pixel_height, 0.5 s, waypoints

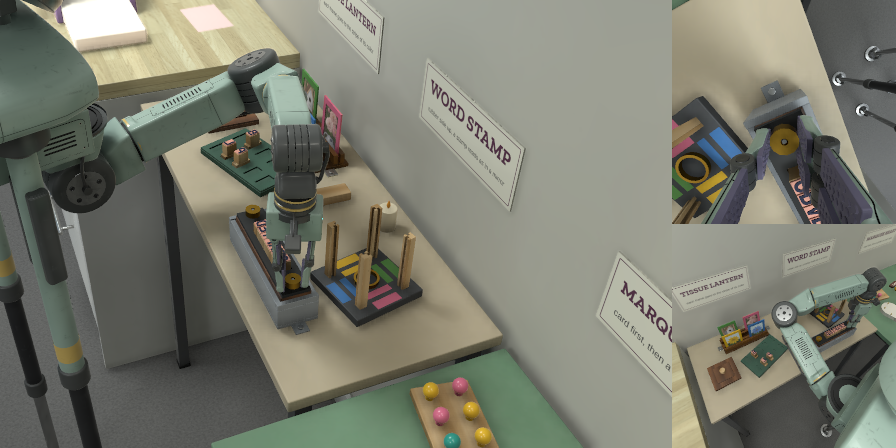R -23 902 983, 0 100 0, -100 0 0, 24. Base. Camera 990, 3 63 78, 100 -5 0

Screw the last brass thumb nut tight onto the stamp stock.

R292275088500619500491
